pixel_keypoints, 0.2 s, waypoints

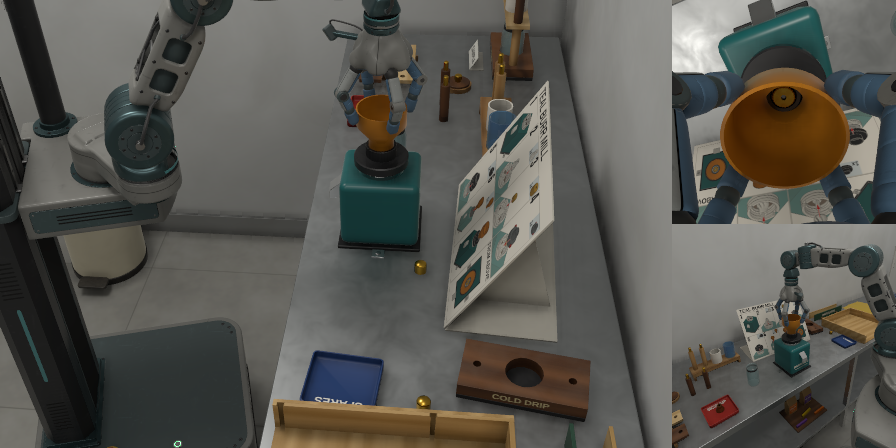R 81 -205 1472, 3 77 64, 94 -24 24, 86, tips 0 -51 157, 52 0 157, 0 54 157, -53 0 157. Base. Camera 1057, -3 -77 -64

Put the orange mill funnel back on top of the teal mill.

R545239501521337502568321500t500508499i488500498m500487498r513500498 B500500500
